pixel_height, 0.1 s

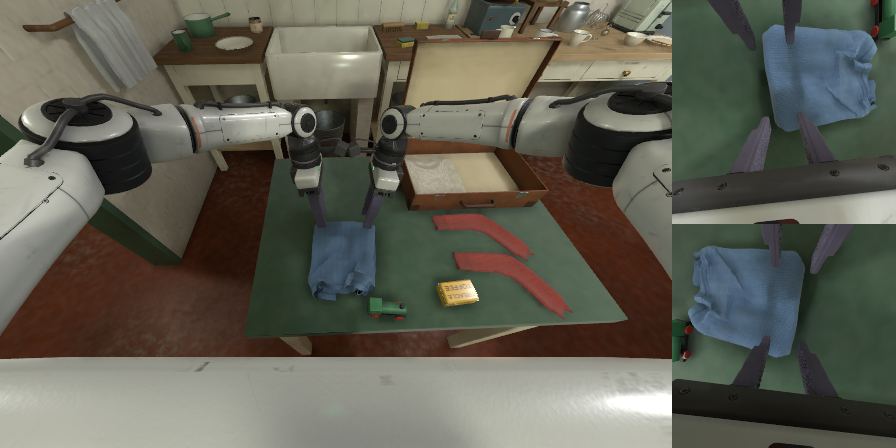R 87 502 373, -16 97 -20, 2 21 98, 43. L -39 500 375, 15 97 -20, -3 -20 -98, 43. Base. Head 0 55. Camera 561, 0 82 57, 100 0 0

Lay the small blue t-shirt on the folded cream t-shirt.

R365220046500500500500 L322219047500500500500 B500500500
